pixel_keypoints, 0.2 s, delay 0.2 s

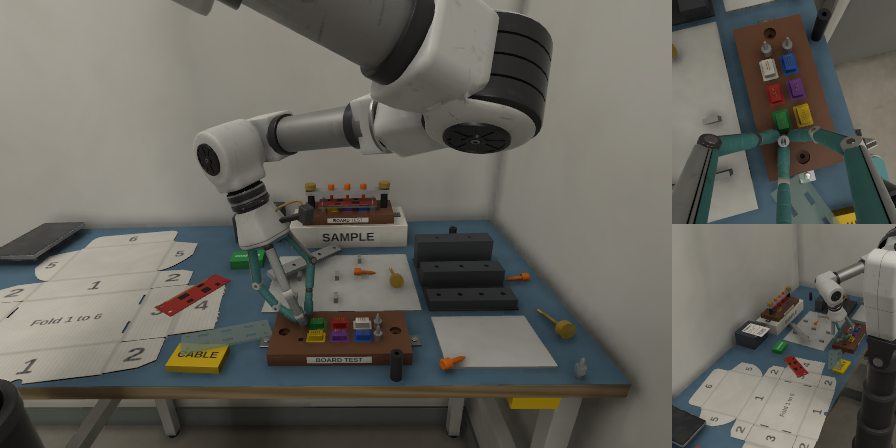R -59 154 636, 34 89 30, -69 45 -56, 11, tips 0 -13 199, 10 6 199, -9 5 199. Base. Camera 435, -4 -91 -41

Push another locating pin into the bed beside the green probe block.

R444518474471606487455623481t500498500i502502500m498502500
